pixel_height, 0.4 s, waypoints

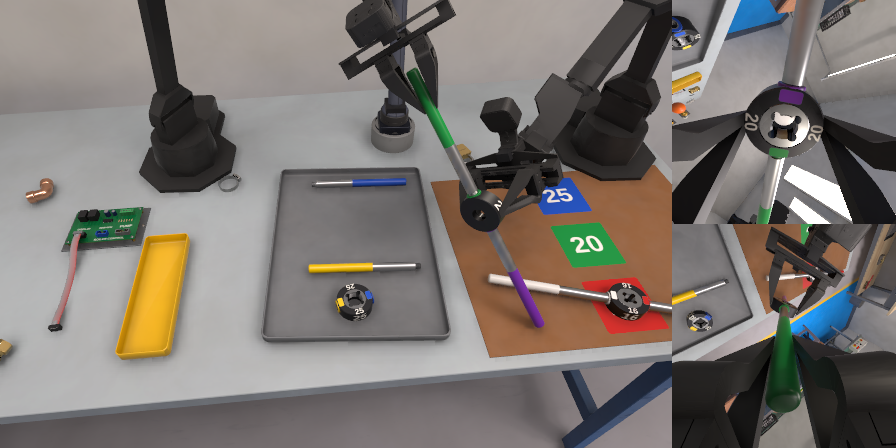R 114 328 504, 48 75 -44, 83 -55 -4, 15. L 203 461 438, -62 -2 -78, 66 -54 -52, 59. Camera 647, -2 75 67, 100 2 0

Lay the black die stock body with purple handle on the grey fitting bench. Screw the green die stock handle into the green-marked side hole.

R425103317548575457490 L482207186500500500490
